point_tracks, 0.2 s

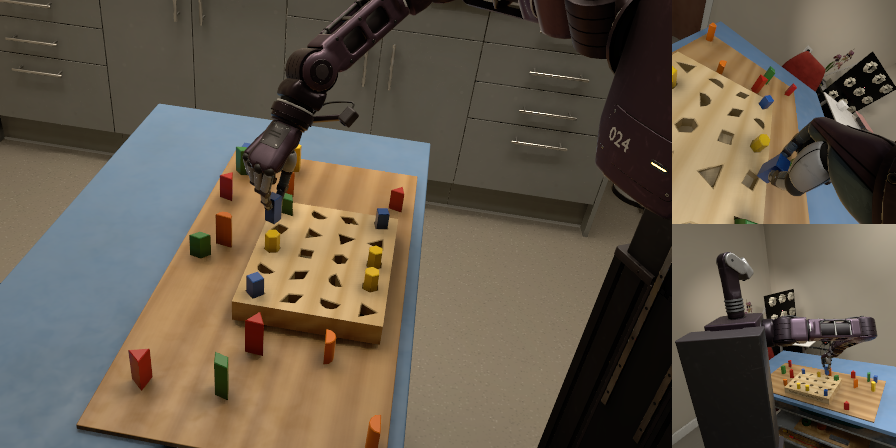R -95 -37 1036, -9 81 58, -55 44 -71, 6, tips 13 26 104, 13 52 105, 6 38 53, -9 35 48, -18 35 43. Base. Camera 675, 8 -81 -58
0: (275.8, 128.4, 0.967)
1: (277.6, 195.2, 1.045)
2: (267.1, 202.3, 1.027)
3: (0.013, 0.026, 0.104)
4: (0.013, 0.052, 0.105)
5: (0.006, 0.038, 0.053)
6: (-0.009, 0.035, 0.048)
7: (-0.018, 0.035, 0.043)
base: (0.000, 0.000, 0.000)

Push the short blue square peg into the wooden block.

0: (282.1, 133.9, 0.977)
1: (282.8, 200.6, 1.053)
2: (275.0, 206.2, 1.039)
3: (0.014, 0.037, 0.101)
4: (0.015, 0.042, 0.102)
5: (0.006, 0.037, 0.053)
6: (-0.008, 0.034, 0.048)
7: (-0.018, 0.034, 0.044)
